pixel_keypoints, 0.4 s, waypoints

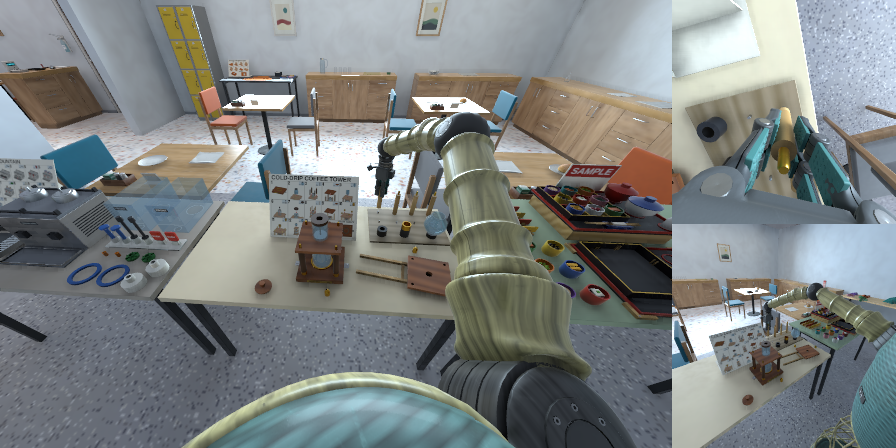R 229 -164 1139, 0 75 67, 56 -55 62, 20. Base. Head -27 41. Camera 771, 0 -76 -66

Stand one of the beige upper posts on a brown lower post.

R543387390539426403540424393 B500500500
